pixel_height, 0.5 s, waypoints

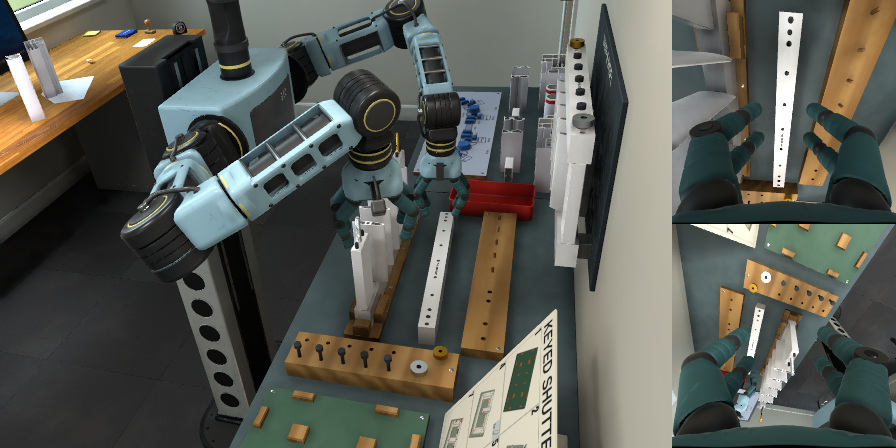R 6 516 748, -1 99 17, -100 0 -7, 69, tips 19 -43 131, 19 43 131, -19 43 131, -19 -43 131. L 153 706 1086, -1 100 0, 98 1 -19, 45, tips 19 31 131, 19 -31 131, -19 -31 131, -19 31 131. Base. Camera 834, -6 56 83, 99 10 0

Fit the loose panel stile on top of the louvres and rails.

R374227318500500500501t500499499i500500500m500500500r500500500 L441243028500506500501t500500500i500500500m500500500r500501500 B500500500
